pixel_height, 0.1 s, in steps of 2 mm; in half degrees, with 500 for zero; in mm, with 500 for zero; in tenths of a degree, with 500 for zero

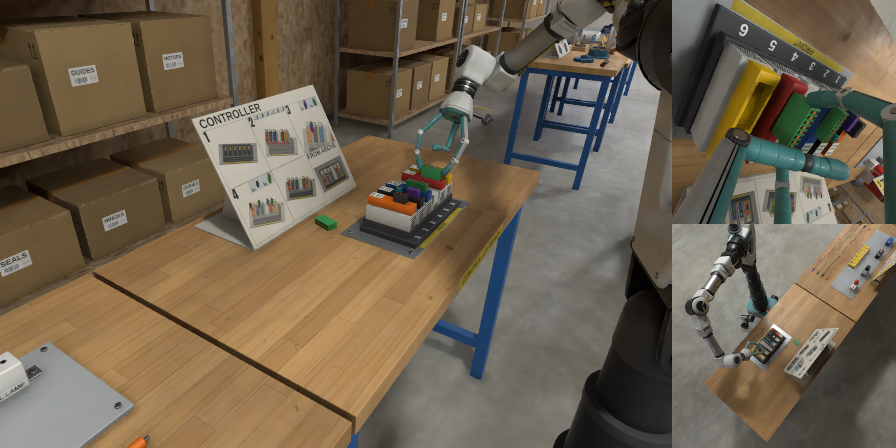R 252 432 1087, -35 78 -51, -44 -62 -65, 66, tips 0 53 154, 29 14 199, -29 15 199. Base. Camera 1398, 1 48 88, 100 -2 0

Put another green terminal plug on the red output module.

R433171481500500500485t500500500i490499498m510499498 B500500500
